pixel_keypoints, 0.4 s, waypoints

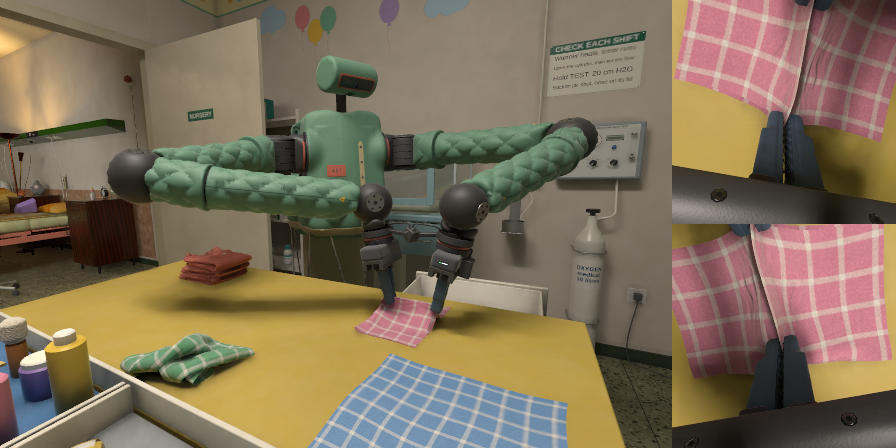R 118 159 742, 20 98 5, -50 14 -85, 3. L 207 165 693, -16 95 25, 50 -14 85, 4. Base. Camera 1143, -2 -99 -16

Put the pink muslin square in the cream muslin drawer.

R544469504558546508553551501 L616472504603554507600559500 B500500500
